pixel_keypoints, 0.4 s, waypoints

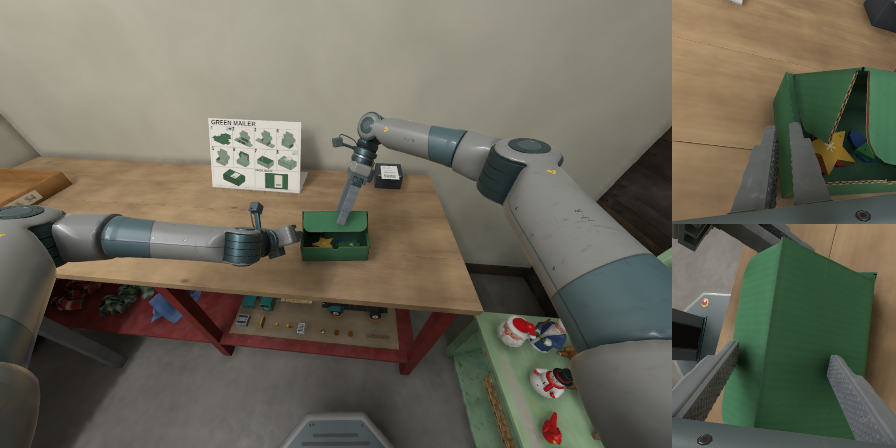R 16 -28 689, -34 88 33, -2 -36 93, 92. L -128 38 720, 26 -3 97, 92 -29 -26, 13. Base. Head 0 43. Camera 601, 0 -73 -68

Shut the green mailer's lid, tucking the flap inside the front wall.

R518439505505502538503480513 L442524511463518511457521507 B500500500
